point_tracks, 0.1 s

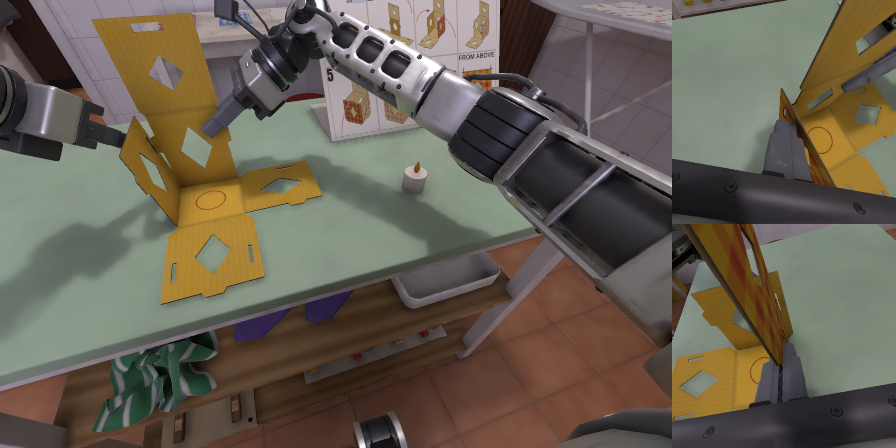R -194 -151 436, -78 59 23, -32 -68 66, 1. L -290 -113 386, 21 2 98, 95 23 -21, 0. Base. Camera 312, 0 -69 -72
0: (266.2, 71.2, 0.409)
1: (210.5, 129.1, 0.429)
2: (210.2, 122.9, 0.443)
10: (4.4, 101.8, 0.268)
11: (129.3, 141.7, 0.383)
12: (117.8, 139.3, 0.388)
base: (0.000, 0.000, 0.000)

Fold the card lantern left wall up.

0: (265.9, 71.6, 0.409)
1: (210.5, 129.4, 0.430)
2: (210.2, 123.6, 0.443)
10: (22.2, 94.5, 0.269)
11: (139.8, 138.6, 0.385)
12: (128.0, 136.4, 0.389)
